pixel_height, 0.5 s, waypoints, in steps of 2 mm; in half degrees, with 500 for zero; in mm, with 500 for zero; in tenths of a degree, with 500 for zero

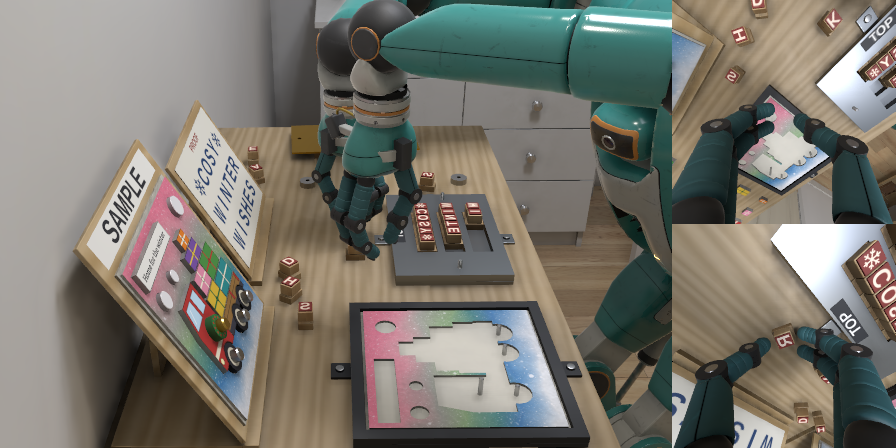R 14 527 984, 2 100 -3, 76 -3 -65, 29, tips 0 -24 146, 12 23 147, -12 22 147. L 45 454 780, 0 100 1, 78 0 62, 20, tips 0 19 145, 12 -18 147, -12 -18 147. Base. Camera 1408, 0 49 87, 100 1 0

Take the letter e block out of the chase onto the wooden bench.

R392193460501481501499t500500500i500500500m500500500 L378237477500500500501t500500500i500501500m500501500 B500500500
